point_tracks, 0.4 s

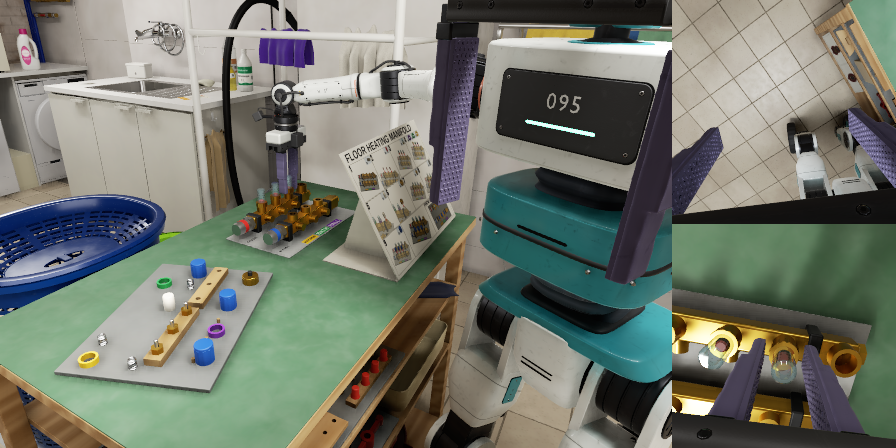R -136 -106 1335, -1 91 40, 48 -35 81, 38. L 124 -5 313, -1 91 40, -55 -34 76, 128. Base. Camera 1328, 1 -91 -41
0: (285.9, 144.3, 1.286)
1: (281.5, 188.8, 1.312)
2: (292.9, 182.9, 1.358)
10: (557.5, 18.6, 0.264)
11: (440.8, 184.1, 0.369)
12: (636.9, 259.9, 0.256)
base: (0.000, 0.000, 0.000)

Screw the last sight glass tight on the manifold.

0: (285.9, 144.3, 1.286)
1: (285.1, 186.7, 1.327)
2: (289.6, 184.8, 1.343)
